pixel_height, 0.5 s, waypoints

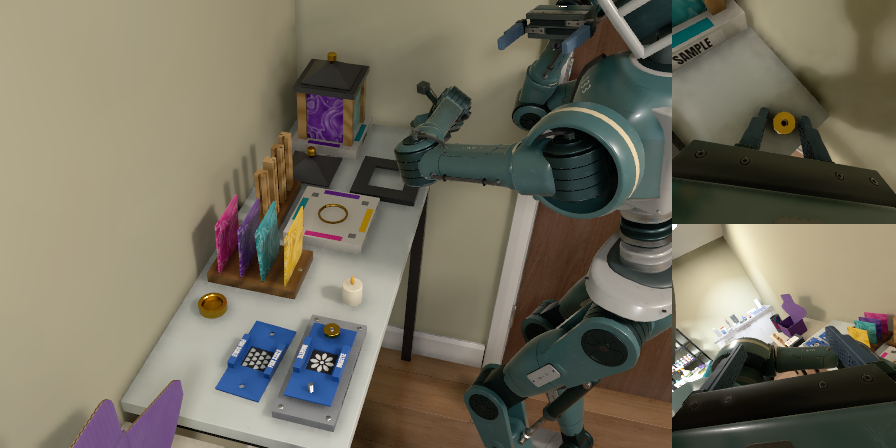R 340 533 1136, -64 7 -76, -73 25 64, 110. L 219 957 1499, -20 80 56, 93 -2 37, 43. Base. Camera 974, 0 63 77, 100 0 0

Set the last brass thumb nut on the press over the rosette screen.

L423138018500500500475 B500500500
